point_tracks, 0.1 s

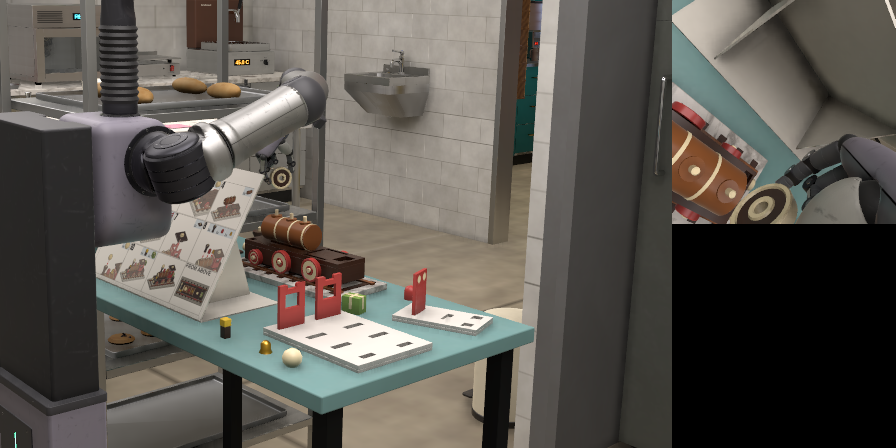R -122 -106 2216, 21 76 62, -84 46 -28, 28, tips 13 11 105, 13 65 105, 5 38 53, -9 35 48. Base. Camera 615, 2 -97 -22
0: (264.1, 127.9, 2.142)
1: (287.6, 168.7, 2.223)
2: (268.5, 178.5, 2.209)
3: (0.013, 0.011, 0.105)
4: (0.013, 0.065, 0.105)
5: (0.005, 0.038, 0.053)
6: (-0.009, 0.035, 0.048)
base: (0.000, 0.000, 0.000)

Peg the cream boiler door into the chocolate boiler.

0: (252.2, 152.4, 2.178)
1: (266.8, 190.6, 2.267)
2: (256.1, 198.4, 2.253)
3: (0.013, 0.024, 0.103)
4: (0.014, 0.053, 0.103)
